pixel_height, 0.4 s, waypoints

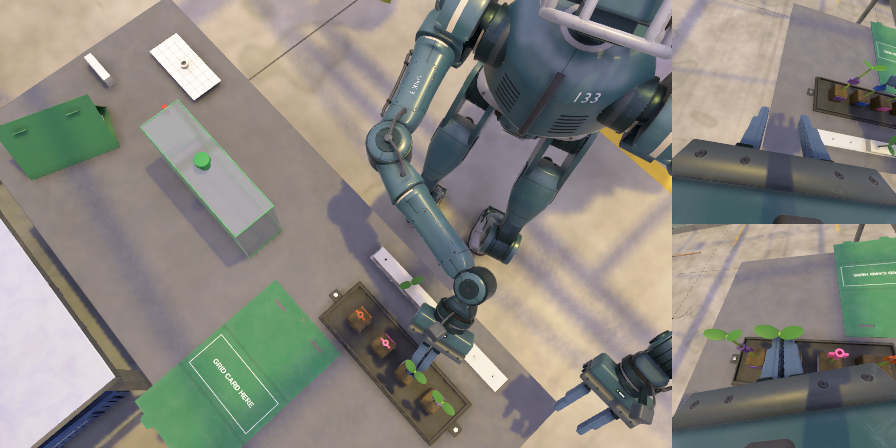R 146 1027 32, -45 60 -66, -83 -2 55, 4. L 420 993 -48, -54 70 -47, -66 -1 75, 42. Base. Camera 1160, 0 95 30, 100 0 0

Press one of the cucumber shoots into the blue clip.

R413369128500500500503 L572415167 B500500500
